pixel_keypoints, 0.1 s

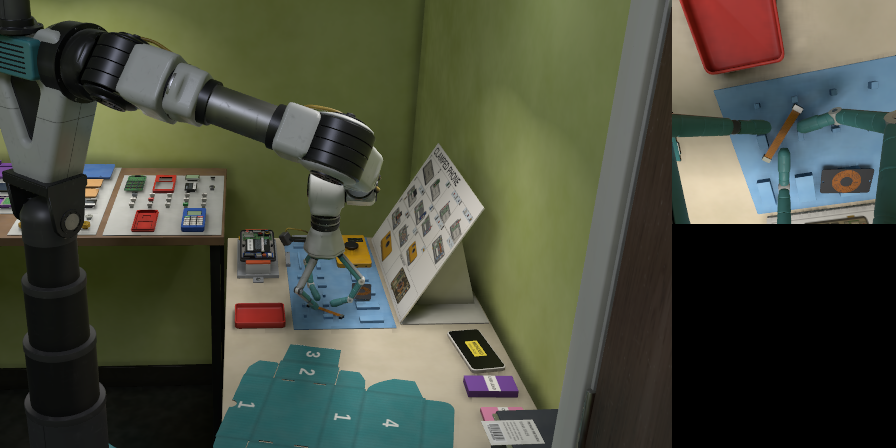R -31 191 1784, -4 92 39, 57 -30 77, 34, tips 0 -23 167, 21 12 168, -20 12 167. Base. Camera 1677, 4 -92 -39

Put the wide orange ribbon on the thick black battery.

R487558501479638504491627499t500506499i494496498m506497498 B500500500
